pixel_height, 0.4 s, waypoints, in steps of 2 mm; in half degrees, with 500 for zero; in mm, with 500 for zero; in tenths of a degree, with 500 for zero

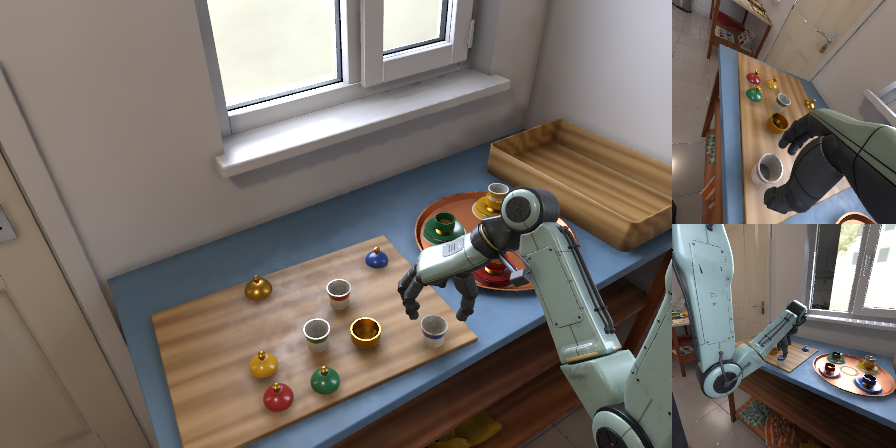R 161 692 641, 1 100 1, -98 0 21, 67, tips 19 13 149, 31 99 150, 8 99 150, -13 49 80. Base. Camera 1543, -3 60 80, 100 4 0

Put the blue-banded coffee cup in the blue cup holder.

R435314423499499501499t500500500i500500500m500500500r500500500 B500500500
